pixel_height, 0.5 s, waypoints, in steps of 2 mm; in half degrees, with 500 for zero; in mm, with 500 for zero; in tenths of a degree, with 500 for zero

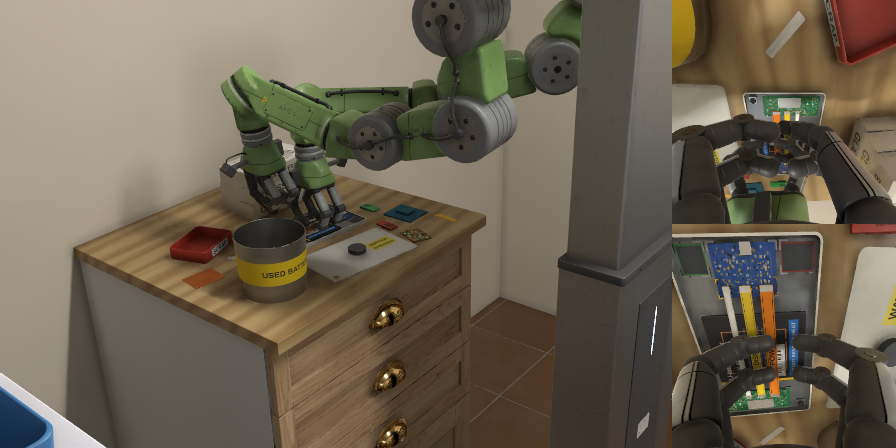R -78 717 1567, 5 100 -5, 65 -7 -76, 16, tips 18 -16 130, 18 16 131, -18 16 131, -18 -16 131. L -163 657 1528, 10 99 9, -64 0 77, 0, tips 0 0 147, 18 -11 108, -18 -11 108, -18 11 108. Base. Camera 1628, -2 41 91, 100 6 0

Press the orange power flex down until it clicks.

R318230450500500500499t500500500i500500500m500500500r500500500 L272209485t500500500i500499501m500500500r500500500 B500500500
